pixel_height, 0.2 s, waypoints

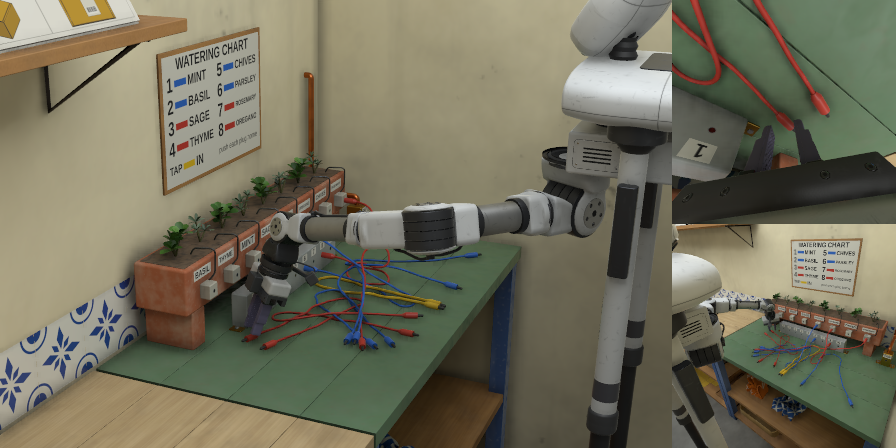R -166 895 1947, -34 94 -7, 42 8 -91, 28. Base. Camera 928, 0 33 95, 100 -1 0

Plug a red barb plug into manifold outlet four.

R253330020501500500500 B500500500
